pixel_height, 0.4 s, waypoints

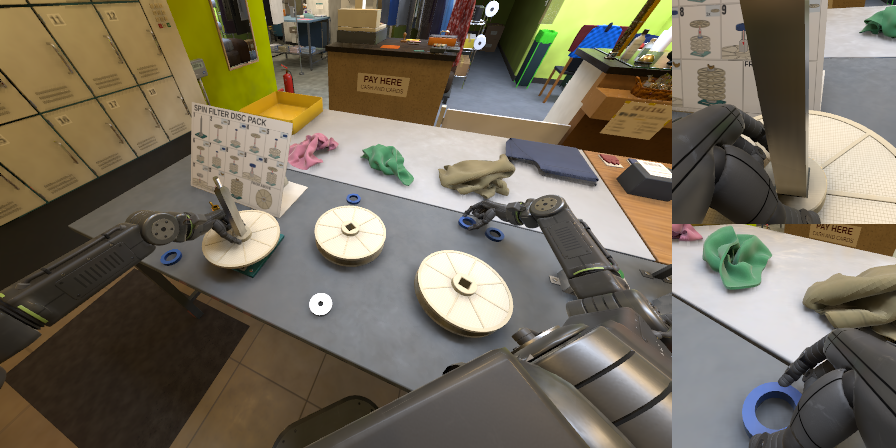R 428 517 507, -57 82 6, 9 -1 100, 29, tips 13 9 105, 13 64 105, 5 37 55, -8 33 50, -18 33 45. L -269 468 414, 57 82 6, 11 0 -99, 34, tips 13 -8 105, 13 -70 105, 5 -38 53, -9 -36 47, -19 -35 43. Base. Head -21 46. Camera 539, 0 72 69, 100 0 0

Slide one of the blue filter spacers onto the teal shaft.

R452209076500494501485t501518498i502483497m500501498r500500499l500501498 L230229085500500500506t500506500i500493500m500500501r500501501l501501501 B500500500
